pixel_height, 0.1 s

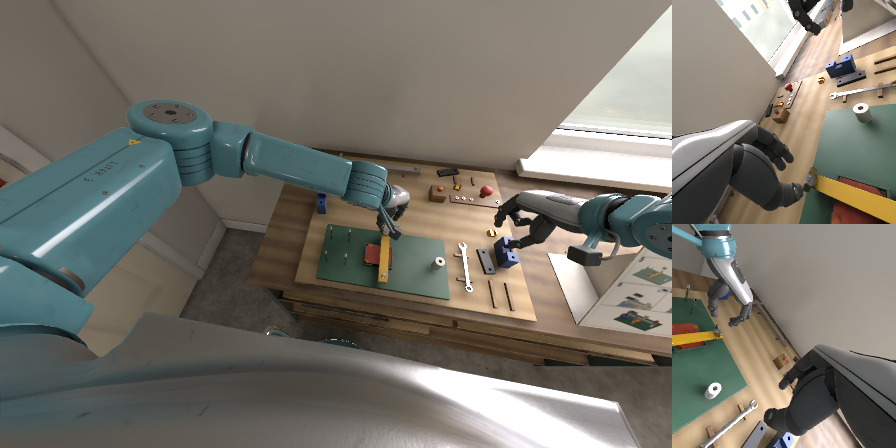R 344 390 227, 0 100 0, -18 0 98, 19, tips 15 23 124, 15 71 126, 7 43 74. L 132 478 315, 0 100 0, -73 0 -68, 28, tips 15 -25 124, 24 -69 126, 6 -68 125. Base. Camera 589, 0 84 53, 100 0 0

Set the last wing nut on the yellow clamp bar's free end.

R506231199500500500501t500500500i500501500m500500500 L383215110500498500488t501489498i499507499m500505499
